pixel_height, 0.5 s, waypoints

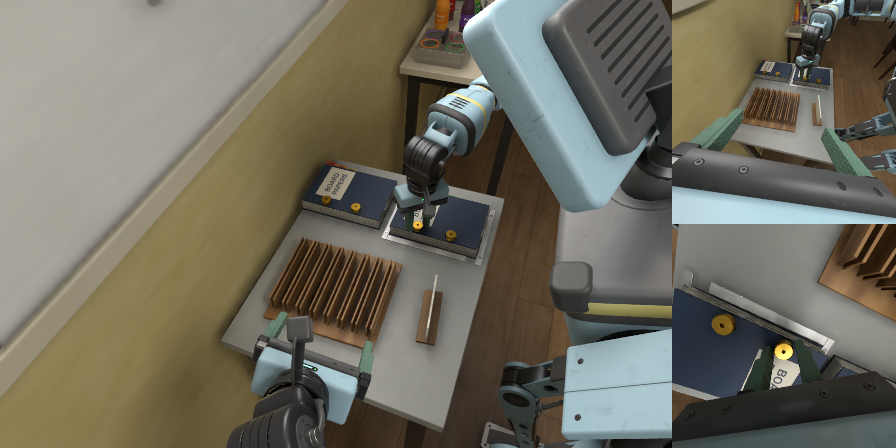R 142 849 737, -1 100 -1, -96 -1 -27, 31. L -52 567 299, 14 54 83, 94 20 -29, 110. Base. Camera 900, -5 75 66, 100 6 0

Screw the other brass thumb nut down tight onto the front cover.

R417223050500516500481 L322336333500500500500 B500500500
